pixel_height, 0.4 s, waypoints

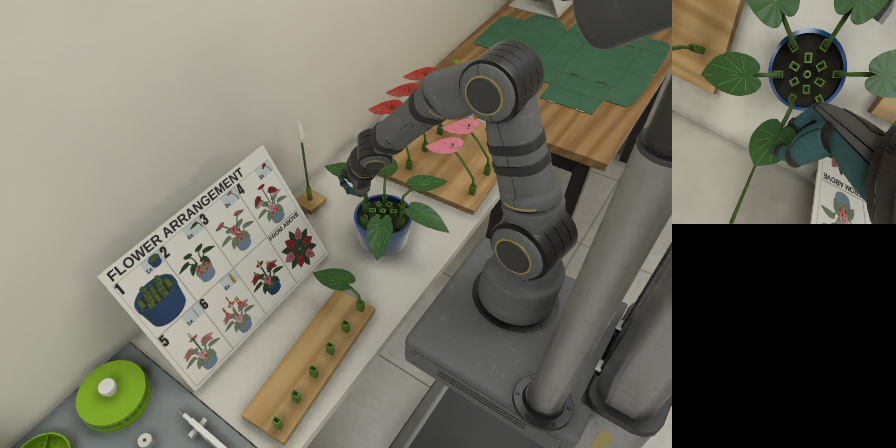R -35 813 891, -52 38 77, 23 92 -31, 0, tips 13 33 103, 17 43 104, 2 43 104. Base. Camera 980, -5 74 67, 100 7 0

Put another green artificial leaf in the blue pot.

R344175161t500509497i500495499m500498499 B500500500
